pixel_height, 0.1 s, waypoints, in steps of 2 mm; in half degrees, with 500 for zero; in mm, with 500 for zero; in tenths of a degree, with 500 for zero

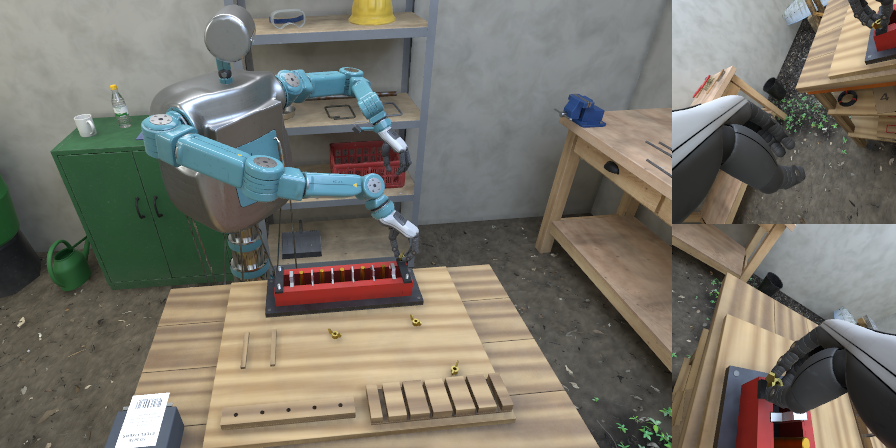R 166 751 955, -2 100 -5, 90 0 -43, 10, tips 15 32 125, 21 58 125, 4 56 126. L 177 659 1299, 0 100 0, -81 0 58, 23, tips 15 -28 124, 22 -66 125, 5 -67 125. Base. Camera 1716, -2 56 83, 100 3 0

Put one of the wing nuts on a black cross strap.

R402254481500500500490t501507498i500497500m501497498 L393168528499500500501t500500500i500500500m500500501 B500500500
